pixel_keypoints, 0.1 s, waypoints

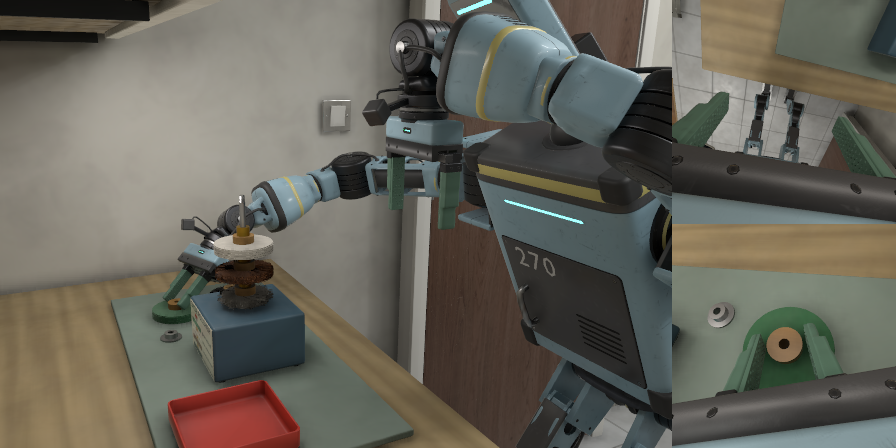R -328 155 1227, -52 76 -39, -74 -17 65, 42. L 112 -19 801, -1 97 25, -44 -23 87, 110. Base. Camera 507, 1 -97 -25

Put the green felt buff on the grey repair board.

R376543499351617497332604502 L587343500 B500500500
